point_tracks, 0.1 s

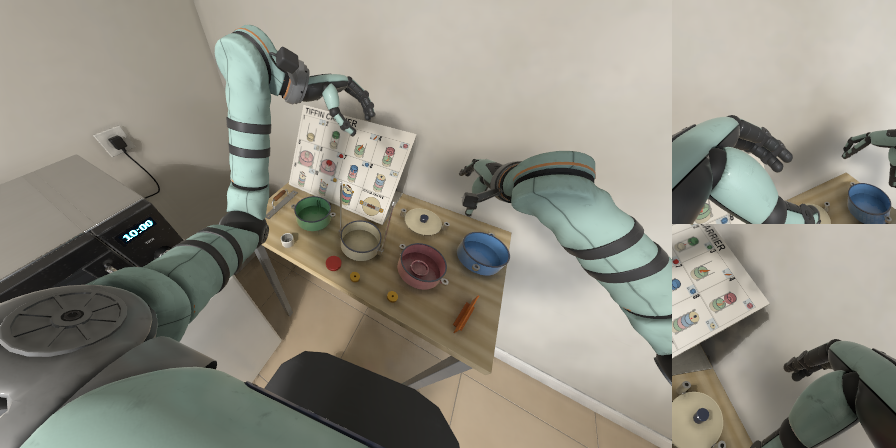R 287 -72 491, 5 38 92, 12 -92 38, 81, tips 13 -10 103, 18 89 104, 3 90 105. L 45 -193 419, 65 70 31, -60 72 -35, 45, tips 13 -11 105, 18 -68 106, 4 -68 105. Base. Head 20 47. Camera 593, -1 -66 -75
0: (500.3, 153.6, 0.380)
1: (468.3, 210.9, 0.472)
2: (463.7, 171.2, 0.510)
3: (0.013, -0.010, 0.103)
4: (0.018, 0.089, 0.104)
5: (0.003, 0.090, 0.105)
10: (316.1, 60.6, 0.381)
11: (349.1, 129.8, 0.408)
12: (368.7, 110.6, 0.430)
13: (0.013, -0.011, 0.105)
14: (0.018, -0.068, 0.106)
15: (0.004, -0.068, 0.105)
base: (0.000, 0.000, 0.000)
head: (0.349, 0.824)

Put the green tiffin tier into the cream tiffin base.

0: (500.5, 153.6, 0.380)
1: (468.4, 210.9, 0.472)
2: (463.8, 171.2, 0.510)
10: (307.0, 82.8, 0.411)
11: (336.7, 146.2, 0.450)
12: (352.9, 130.4, 0.467)
13: (0.013, -0.016, 0.105)
14: (0.018, -0.066, 0.106)
15: (0.004, -0.067, 0.105)
head: (0.347, 0.823)
